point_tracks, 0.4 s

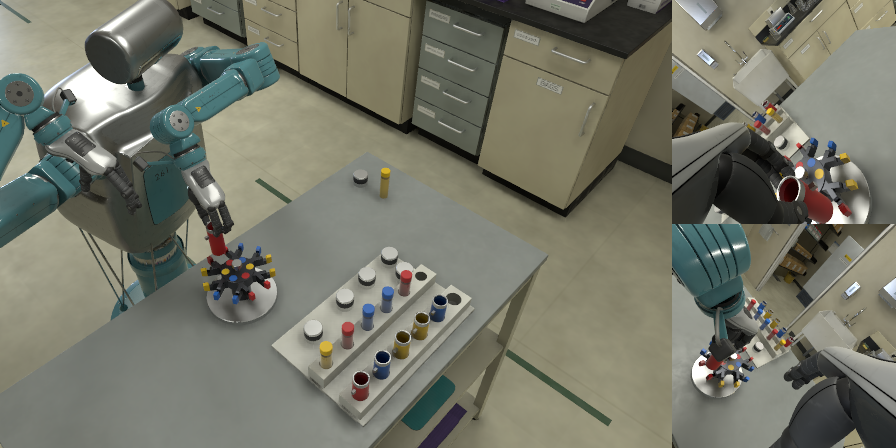R -422 -53 1039, -1 71 70, 90 30 -30, 96, tips 15 -12 123, 21 106 124, 4 106 125. L -259 3 1172, 0 71 70, -71 -49 50, 24, tips 15 -26 124, 21 -66 125, 4 -66 125. Base. Camera 1016, 1 -71 -70
0: (89.0, 142.0, 0.955)
1: (84.7, 185.7, 1.057)
2: (133.3, 203.6, 1.022)
3: (0.015, -0.012, 0.123)
4: (0.021, 0.106, 0.124)
5: (0.004, 0.106, 0.125)
10: (202.4, 181.0, 1.087)
11: (205.5, 219.5, 1.183)
12: (218.2, 229.9, 1.161)
13: (0.015, -0.026, 0.124)
14: (0.021, -0.066, 0.125)
15: (0.004, -0.066, 0.125)
base: (0.000, 0.000, 0.000)

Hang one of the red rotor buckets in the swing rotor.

0: (88.9, 141.7, 0.956)
1: (84.6, 185.4, 1.057)
2: (133.2, 203.3, 1.022)
10: (205.2, 182.9, 1.095)
11: (208.8, 223.5, 1.184)
12: (217.5, 230.1, 1.171)
13: (0.017, -0.043, 0.119)
14: (0.020, -0.055, 0.122)
15: (0.004, -0.061, 0.123)
